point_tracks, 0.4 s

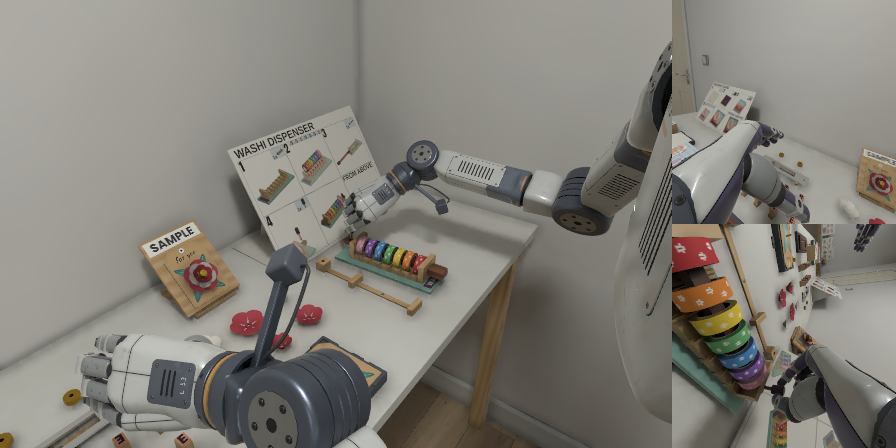R 36 6 1040, -53 45 72, -59 41 -69, 3, tips 15 32 124, 17 58 126, 6 43 70, -10 41 62, -22 39 56. L -180 134 469, -32 18 93, 94 15 29, 96, tips 15 12 123, 21 -106 124, 4 -106 125, -13 -107 122, -28 -104 102. Base. Camera 597, -3 -87 -50
0: (382.5, 200.5, 0.953)
1: (353.7, 223.4, 1.048)
2: (348.0, 227.6, 1.032)
3: (0.015, 0.032, 0.124)
4: (0.017, 0.058, 0.126)
5: (0.006, 0.043, 0.070)
6: (-0.010, 0.041, 0.062)
7: (-0.022, 0.039, 0.056)
10: (156.0, 364.3, 0.357)
11: (218.8, 355.2, 0.486)
12: (100.6, 348.3, 0.452)
13: (0.015, 0.012, 0.123)
14: (0.021, -0.106, 0.124)
15: (0.004, -0.106, 0.125)
16: (-0.013, -0.107, 0.122)
17: (-0.028, -0.104, 0.102)
base: (0.000, 0.000, 0.000)

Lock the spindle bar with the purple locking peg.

0: (382.4, 202.7, 0.956)
1: (353.3, 225.7, 1.049)
2: (348.3, 229.4, 1.035)
3: (0.016, 0.036, 0.123)
4: (0.016, 0.055, 0.125)
7: (-0.021, 0.039, 0.056)
10: (156.0, 364.2, 0.357)
11: (218.8, 355.2, 0.486)
12: (100.6, 348.3, 0.452)
